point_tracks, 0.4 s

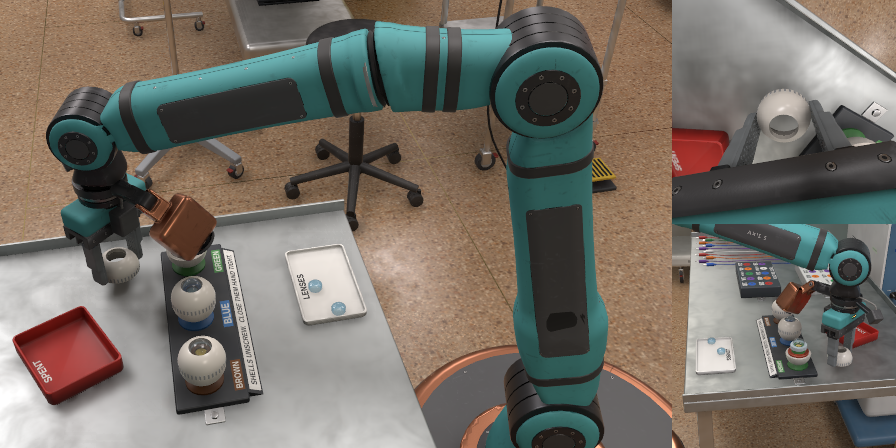R -310 54 1136, -1 77 63, 57 -52 64, 56. Camera 1655, 1 -78 -63
0: (102.2, 194.2, 1.060)
1: (96.4, 276.4, 1.112)
2: (136.2, 246.9, 1.161)

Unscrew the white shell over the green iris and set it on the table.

0: (103.9, 205.4, 1.072)
1: (100.9, 284.2, 1.127)
2: (135.5, 258.6, 1.169)
